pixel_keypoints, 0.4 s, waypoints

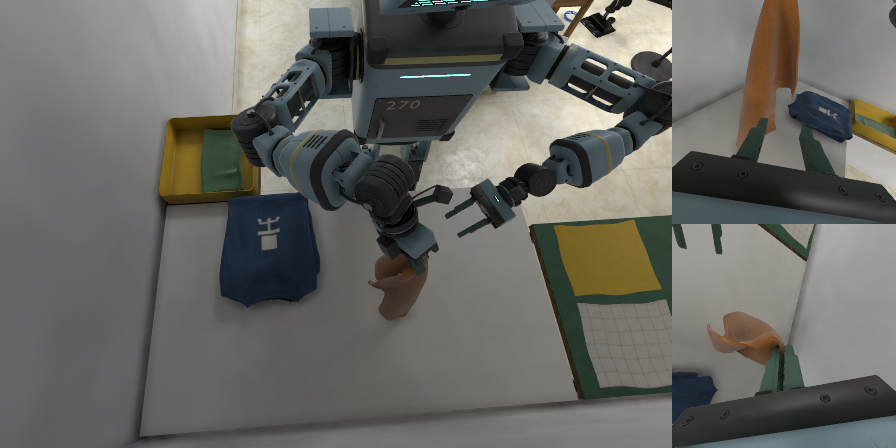R 154 80 624, 39 66 64, 48 45 -75, 4. L 301 0 822, -84 51 17, -45 -84 31, 45. Base. Camera 1114, 1 -35 -94

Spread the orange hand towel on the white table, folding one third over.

R562499500576557496583565503 L662461500
